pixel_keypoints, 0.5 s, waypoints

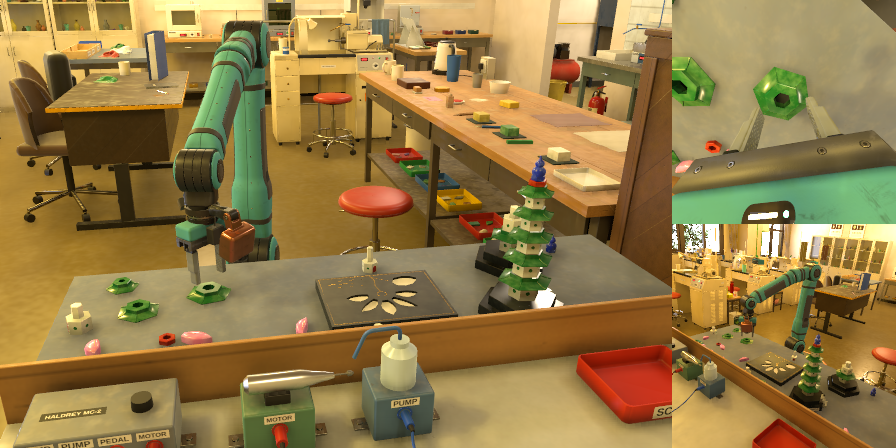R -270 101 1271, 1 93 37, 61 -30 74, 60. Camera 619, 0 -93 -37

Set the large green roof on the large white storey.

R369511508358599508386579507
